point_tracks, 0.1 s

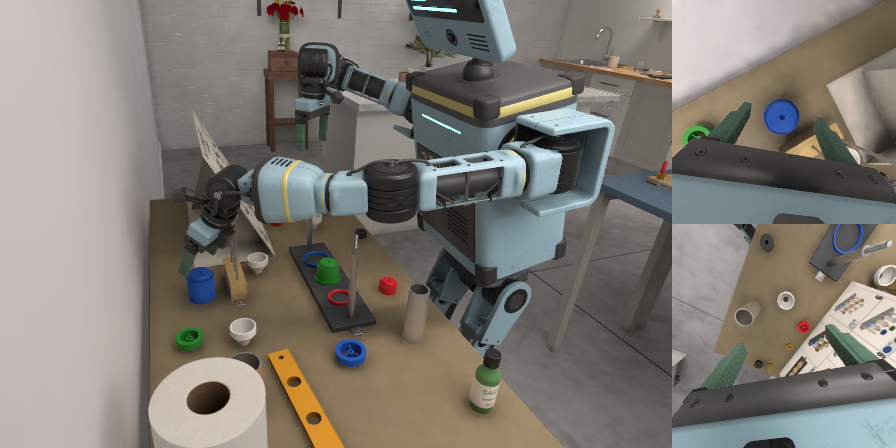R -66 -230 1264, -4 89 45, -45 38 -81, 110. L -298 76 988, -45 71 54, 36 -41 84, 88. Base. Camera 1513, 4 -89 -45
0: (312.2, 96.2, 1.211)
1: (322.5, 135.0, 1.317)
2: (299.2, 145.9, 1.212)
10: (214.7, 218.4, 0.923)
11: (212.5, 247.0, 1.033)
12: (181.9, 270.4, 0.943)
base: (0.000, 0.000, 0.000)

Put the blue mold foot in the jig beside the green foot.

0: (312.2, 96.3, 1.211)
1: (322.5, 135.0, 1.317)
2: (299.2, 145.9, 1.212)
10: (214.5, 221.8, 0.927)
11: (212.4, 249.9, 1.037)
12: (181.9, 273.6, 0.947)
